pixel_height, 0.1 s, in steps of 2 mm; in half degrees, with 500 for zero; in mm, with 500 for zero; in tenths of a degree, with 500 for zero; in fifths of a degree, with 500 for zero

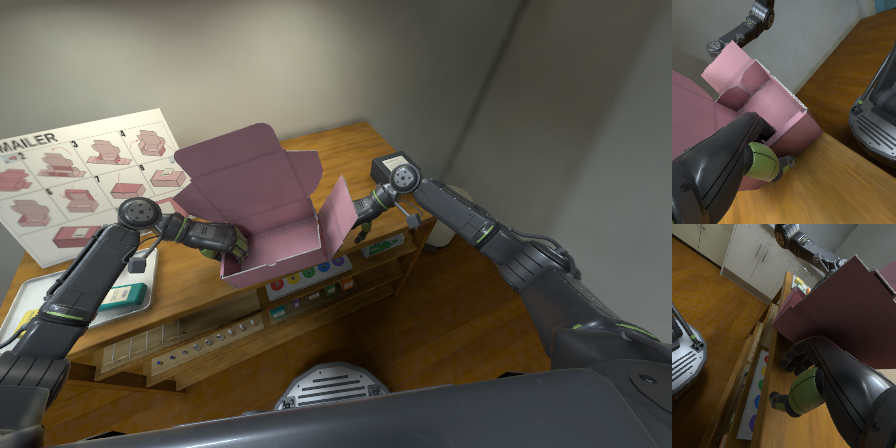R 33 533 363, -16 99 -5, -96 -17 -23, 40, tips 15 19 124, 21 74 125, 4 74 125, -12 75 122, -28 77 109. L -257 537 303, 16 99 2, -98 16 -6, 3, tips 18 -38 124, 16 -56 124, 4 -55 123, -12 -55 120, -27 -55 109. Base. Head -7 52. Camera 1360, 0 78 62, 100 0 0

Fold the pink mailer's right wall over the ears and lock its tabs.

R349240414500502503505t500498500i500502500m500504501r500503500l500502500 L235260411500500500497t501473488i503517493m501505498r500500500 B500500500
